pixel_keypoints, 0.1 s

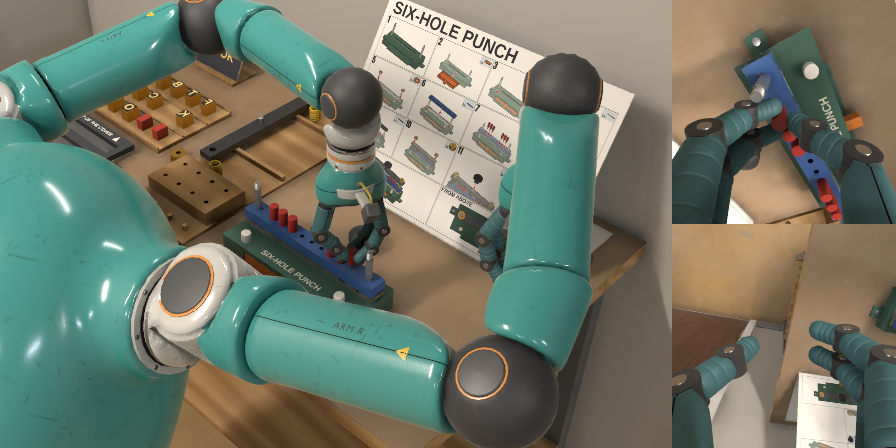R 211 56 1029, -1 77 64, -86 -32 39, 40, tips 0 -29 146, 12 28 146, -12 28 146. L 18 34 1242, 0 77 63, -96 18 -22, 2, tips 0 10 145, 12 -10 147, -12 -8 146. Base. Camera 909, 1 -77 -64

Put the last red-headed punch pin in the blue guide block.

R706445500718590499662560501t500500500i500500500m500500500 L514434503507544504518541503t500495498i500506498m500504498
